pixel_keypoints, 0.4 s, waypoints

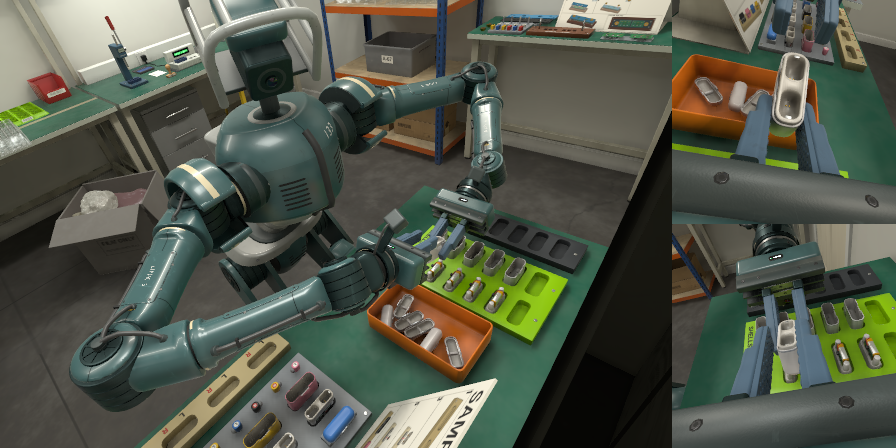R 152 28 668, 68 -26 69, 73 34 -59, 20. L 190 48 727, -59 76 -28, -72 -34 60, 21. Base. Camera 643, -15 -76 -63

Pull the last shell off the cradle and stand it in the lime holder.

R559546549587509542607521544 L630466500594533492604540509 B500500500
